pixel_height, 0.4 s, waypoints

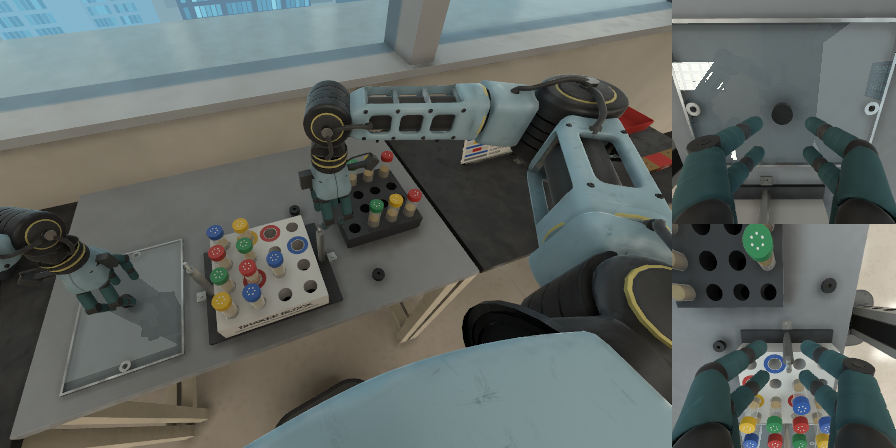R -12 432 347, -1 100 0, 34 0 -94, 34, tips 19 -25 131, 19 25 131, -19 24 131, -19 -24 131. L -453 542 222, 0 100 0, -32 0 95, 43, tips 19 29 131, 19 -30 131, -19 -30 131, -19 30 131. Base. Camera 610, 0 81 59, 100 0 0

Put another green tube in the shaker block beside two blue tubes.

R369198155500500499499t500500500i500500500m500501500r500499500 L121289068500500500501t500500500i500500500m500500500r500500500 B500500500
